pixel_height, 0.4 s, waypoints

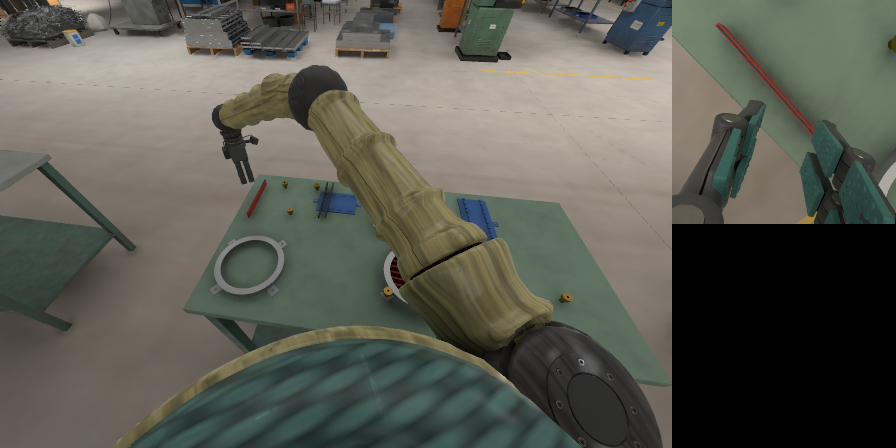R -359 620 793, 0 100 -1, 41 -1 -91, 42. Base. Camera 776, 0 76 65, 100 0 0

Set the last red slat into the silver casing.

R245179141500552500500 B500500500
